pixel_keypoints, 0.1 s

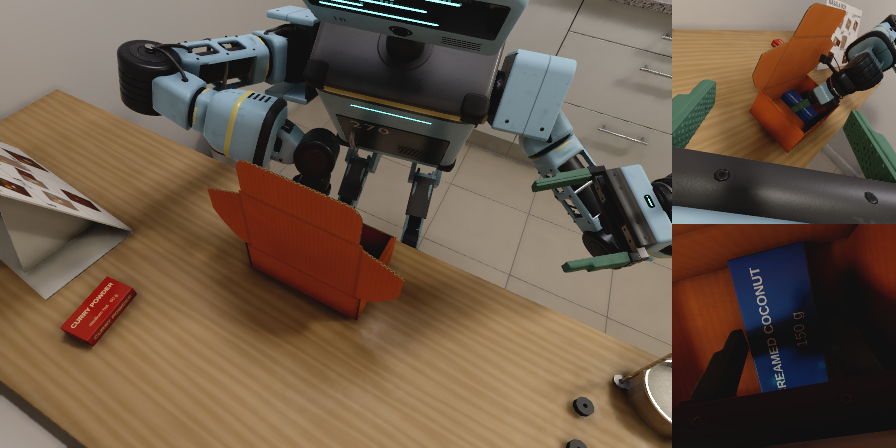R -72 50 784, -20 81 55, -88 -40 27, 66. L 301 -1 541, -98 18 8, -14 -91 40, 110. Base. Camera 1474, 4 -62 -78

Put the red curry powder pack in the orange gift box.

R472443471 L810474500 B500500500
